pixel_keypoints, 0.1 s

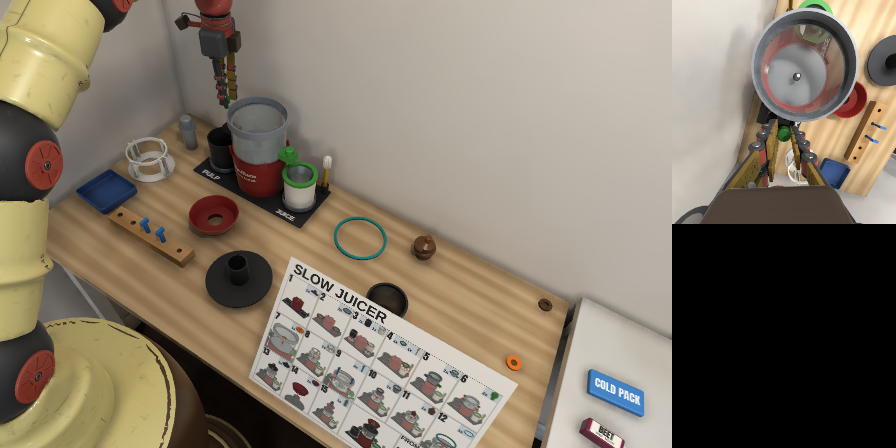R -274 -320 1061, -9 63 77, -18 75 -63, 19. Base. Camera 904, 9 -62 -78

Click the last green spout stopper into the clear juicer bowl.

R385254520393314516389324521 B500500500
